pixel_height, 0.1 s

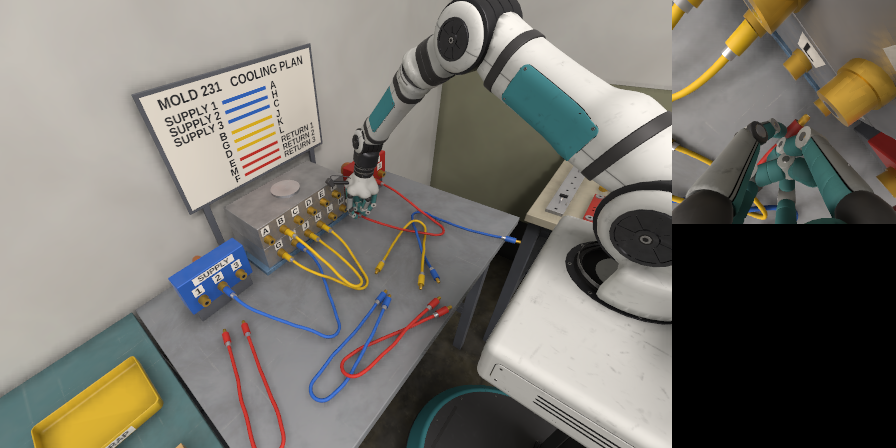R 15 625 804, -16 99 -2, 73 13 67, 15, tips 0 -8 146, -15 4 119, 11 17 151, -6 18 149, 21 7 91. Base. Camera 678, -6 63 77, 100 9 0

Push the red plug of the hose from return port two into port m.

R356213053501503501486t500520486i499501498m489483490r507481490l500499503 B500500500
